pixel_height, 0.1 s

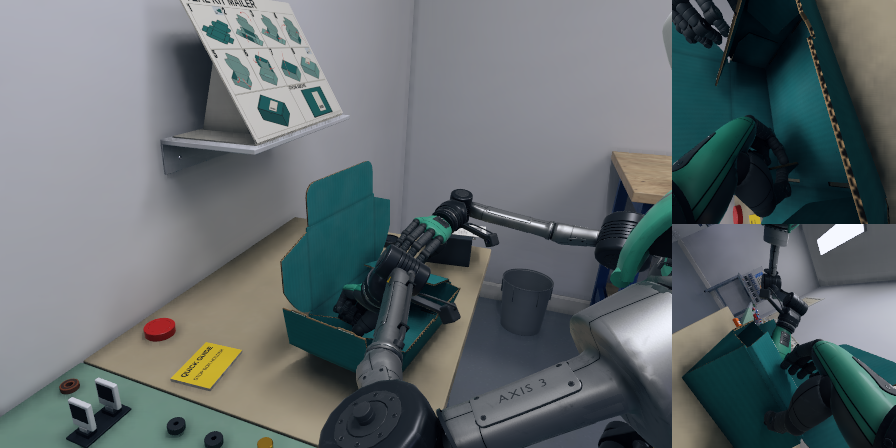R 153 429 844, -64 68 -37, -18 -59 -79, 61, tips 15 9 125, 21 85 125, 4 85 125, -12 85 122, -28 87 109. L 23 497 690, -49 87 -7, -9 -13 -99, 0, tips 12 -34 108, 20 -48 107, 6 -47 63, -10 -43 55, -22 -42 51. Base. Camera 521, 0 37 93, 100 -1 0

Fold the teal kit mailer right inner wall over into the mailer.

R408273084515509490499t500500500i500499500m500500501r500500500 L346343022500500500501t508475482i503514490m500501500r499500501l501501501 B500500500
